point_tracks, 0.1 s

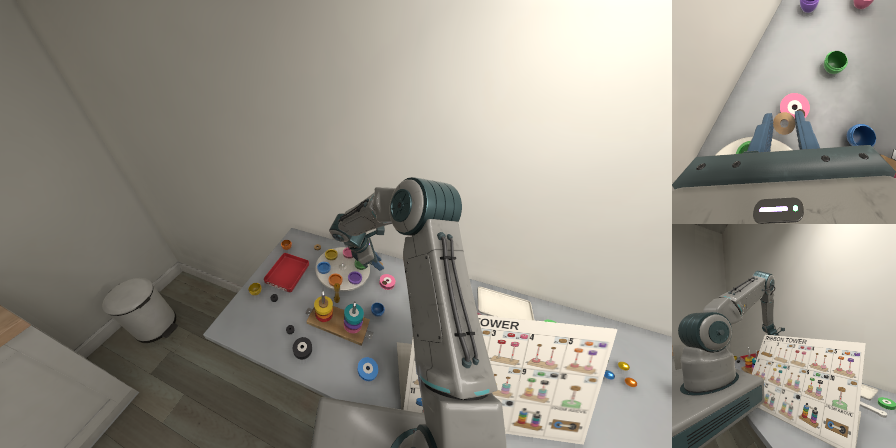R 153 140 888, 59 58 57, 11 64 -76, 29. Base. Camera 781, 0 -76 -65
0: (360.2, 244.4, 0.820)
1: (376.3, 257.0, 0.906)
2: (379.5, 267.4, 0.869)
base: (0.000, 0.000, 0.000)

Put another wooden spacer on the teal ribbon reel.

0: (354.9, 244.6, 0.784)
1: (374.1, 263.7, 0.851)
2: (374.4, 268.3, 0.835)
